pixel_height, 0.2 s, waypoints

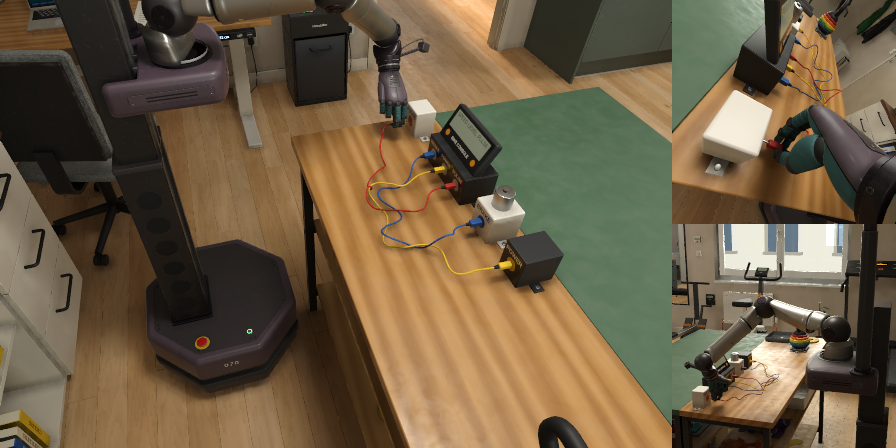R 175 768 1160, 3 100 0, 15 0 -99, 6, tips 15 35 124, 24 56 125, 7 56 125, -10 43 56, -22 42 51. Base. Camera 816, 0 71 70, 100 -1 0

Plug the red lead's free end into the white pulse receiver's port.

R399120048500500500494t502515495i498492497m499492496r500500500l500500500 B500500500
